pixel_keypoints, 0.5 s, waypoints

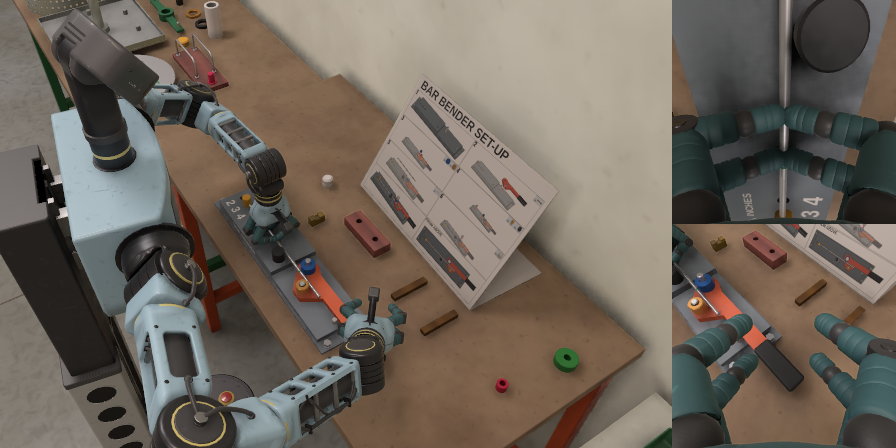R 69 168 1183, 13 -21 97, 99 13 -11, 47, tips 19 -32 131, 19 31 131, -19 30 131, -19 -31 131. L -146 34 1495, -1 68 74, -84 39 -37, 0, tips 19 6 107, 19 -6 107, -19 -6 107, -19 6 107. Base. Camera 1145, 0 -68 -73

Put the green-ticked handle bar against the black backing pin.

R531672500520631500553639500t500500500i500500500m500500500r500500500 L433465500432522500440517500t500488490i500517483m500517483r500482483
